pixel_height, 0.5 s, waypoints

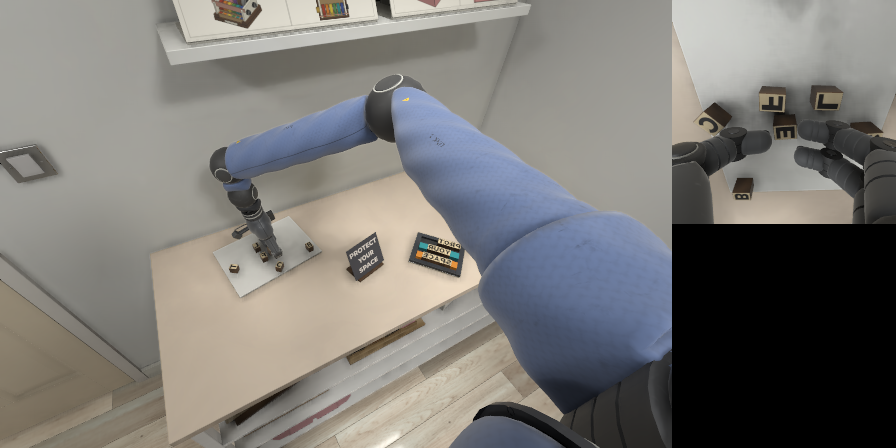R -214 778 675, 15 98 13, -54 -3 84, 24, tips 0 -24 159, 15 23 160, -15 22 159. Camera 812, 0 70 71, 100 0 0

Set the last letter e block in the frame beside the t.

R272246034500500500493t500503499i500495500m500496501
